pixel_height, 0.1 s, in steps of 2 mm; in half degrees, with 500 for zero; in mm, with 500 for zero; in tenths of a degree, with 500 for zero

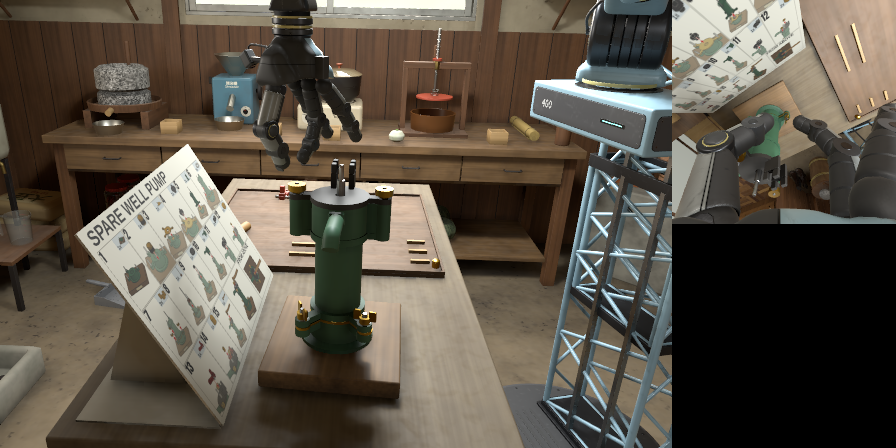R -63 226 857, 0 100 0, 62 0 78, 25, tips 0 -26 176, 30 121 160, 0 23 178, -30 124 157. Base. Camera 1392, 1 37 93, 100 -2 0

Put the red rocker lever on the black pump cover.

R290154573500495500501t500500500i500504497m500501500r500500500 B500500500
